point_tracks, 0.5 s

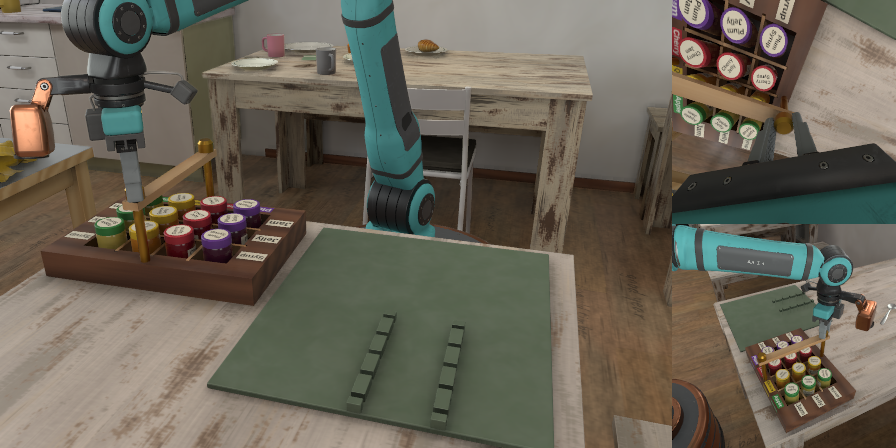R -280 -49 856, 1 91 42, 30 40 -87, 24. Camera 467, -1 -91 -42
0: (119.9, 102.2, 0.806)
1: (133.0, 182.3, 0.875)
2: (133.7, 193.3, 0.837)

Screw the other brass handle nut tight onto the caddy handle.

0: (119.8, 102.4, 0.806)
1: (145.2, 184.0, 0.870)
2: (121.5, 191.7, 0.844)
